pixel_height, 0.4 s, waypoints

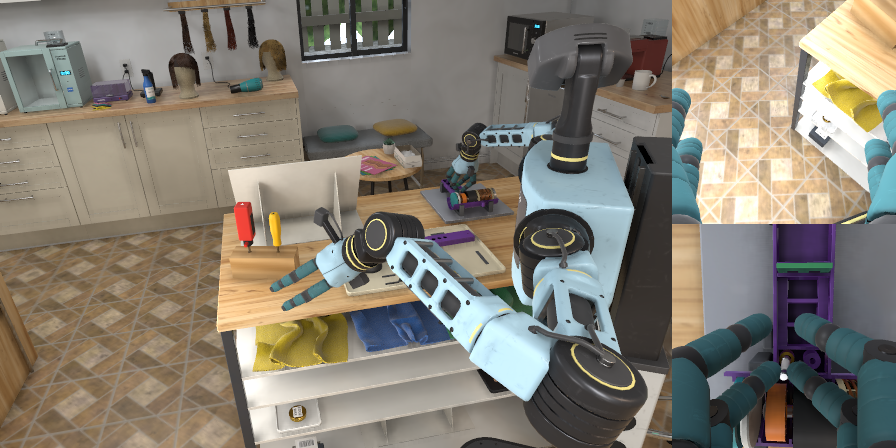R 393 708 1605, -12 93 35, 98 5 19, 13, tips 19 -15 131, 19 14 131, -19 10 131, -19 -10 132. L -77 477 721, -63 61 49, 61 0 79, 112, tips 19 66 131, 19 -66 131, -19 -66 131, -19 66 131. Base. Camera 793, -3 46 89, 100 6 0

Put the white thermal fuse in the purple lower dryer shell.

R457185083488500498500t500501500i500499500m500495498r500505498 L308276316t500500500r500500500 B500500500
